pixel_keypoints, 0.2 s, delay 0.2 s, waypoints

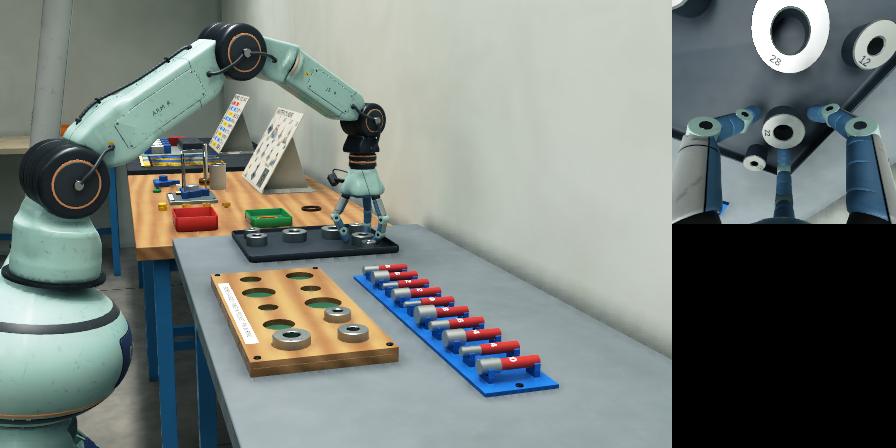R 58 25 1683, 0 98 20, 96 -6 27, 59, tips 0 -37 147, 33 19 147, -32 19 147. Base. Camera 380, 0 -98 -20

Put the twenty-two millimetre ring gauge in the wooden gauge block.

R525436500515517503535516498t500526492i470483488m530482487 B500500500
